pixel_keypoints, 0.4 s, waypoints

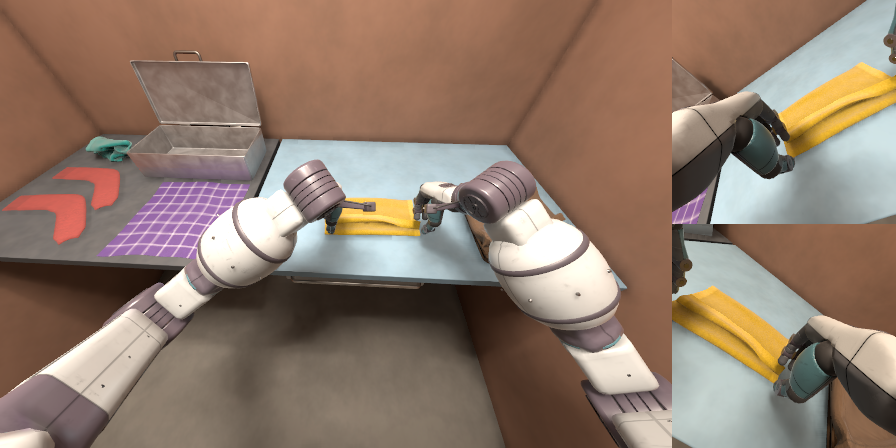R 244 -7 631, 0 62 79, -5 -79 62, 28, tips 21 34 153, 30 82 154, 6 82 155. L -13 -8 634, 0 62 78, -2 78 -62, 28, tips 21 -34 153, 30 -82 154, 6 -83 155. Base. Head 3 49. Camera 1406, 0 -66 -75

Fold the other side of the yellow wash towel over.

R598443517586502509581480517t500496500i499504500m500504500 L494447500494506496495482504t500500500m500500500 B500500500
